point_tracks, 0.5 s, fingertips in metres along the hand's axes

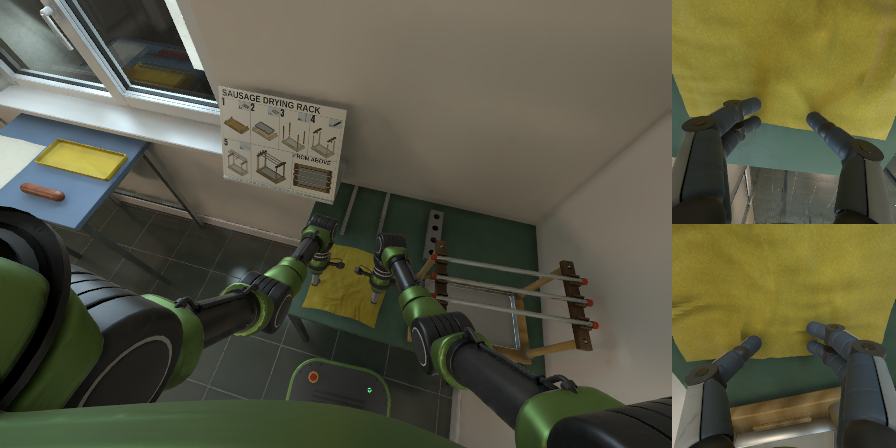R 142 224 1027, 2 45 89, 29 -86 42, 50, tips 0 -34 145, 12 33 146, -12 33 147. L -54 171 1057, 2 44 90, -29 86 -42, 50, tips 0 34 145, 12 -33 147, -12 -33 147. Base. Camera 1825, 0 -50 -86
0: (379.6, 277.6, 0.919)
1: (373.4, 296.8, 1.012)
2: (378.0, 277.8, 1.041)
3 thumb: (0.000, -0.034, 0.145)
4 index: (0.012, 0.033, 0.146)
5 middle: (-0.012, 0.033, 0.147)
10: (317.6, 259.6, 0.949)
11: (317.0, 279.9, 1.042)
12: (323.1, 261.8, 1.071)
13 thumb: (0.000, 0.034, 0.145)
14 index: (0.012, -0.033, 0.147)
15 middle: (-0.012, -0.033, 0.147)
base: (0.000, 0.000, 0.000)

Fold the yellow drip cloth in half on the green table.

0: (379.6, 277.7, 0.931)
1: (373.1, 298.1, 1.020)
2: (377.5, 279.4, 1.052)
5 middle: (-0.012, 0.033, 0.146)
10: (318.1, 260.1, 0.961)
11: (316.9, 281.3, 1.050)
12: (322.9, 263.6, 1.082)
14 index: (0.012, -0.033, 0.146)
